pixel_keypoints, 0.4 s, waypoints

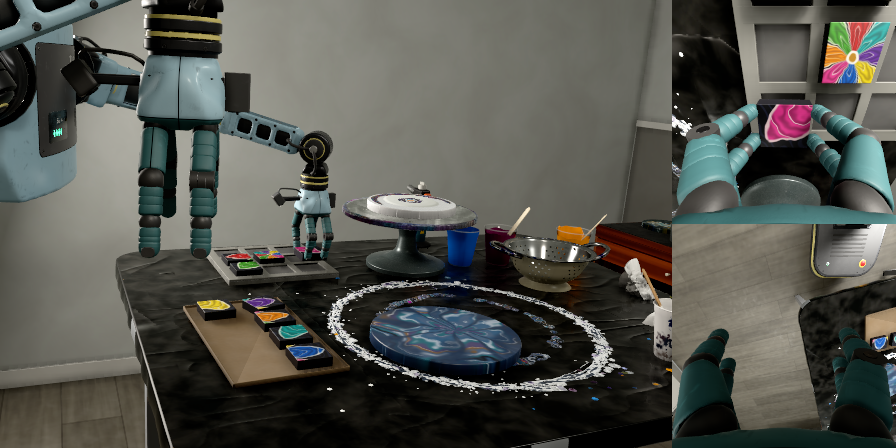R -128 -3 562, -6 97 23, -14 -23 96, 112, tips 19 -66 131, 19 66 131, -19 66 131, -19 -66 131. L -55 54 1456, -6 97 23, -38 -23 90, 51, tips 19 34 131, 19 -34 131, -19 -34 131, -19 34 131. Base. Camera 440, 6 -97 -23

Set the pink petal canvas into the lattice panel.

R348274500 L477458501470533497479544506t500493499i500512498m500512498r500488498 B500500500
